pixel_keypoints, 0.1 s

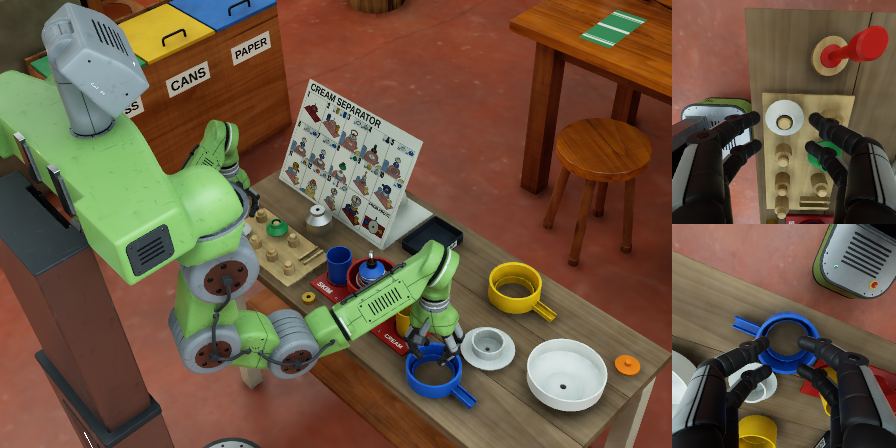R 201 261 1639, 7 73 68, -90 -24 36, 30, tips 19 -23 146, 18 23 147, -18 23 147, -18 -23 146. L -258 -20 2069, 7 74 67, 74 -49 46, 53, tips 19 35 146, 18 -34 147, -18 -34 146, -18 34 146. Base. Camera 2174, -7 -73 -68

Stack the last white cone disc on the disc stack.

R596630500606691501585682499i500500500m500499499r500500500 L395436501t500500500i500500500m500500500r500500500 B500500500
